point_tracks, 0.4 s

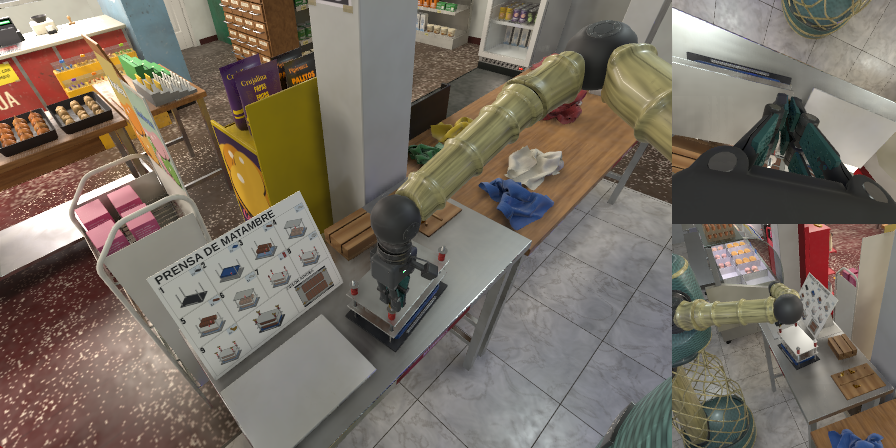R 123 161 790, 9 73 68, -70 53 -48, 3. Base. Camera 1722, -8 -72 -69
0: (392.9, 260.5, 0.709)
1: (395.0, 293.7, 0.796)
2: (388.3, 300.5, 0.784)
base: (0.000, 0.000, 0.000)

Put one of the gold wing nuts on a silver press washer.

0: (392.9, 263.2, 0.714)
1: (394.4, 296.4, 0.801)
2: (388.7, 302.1, 0.791)
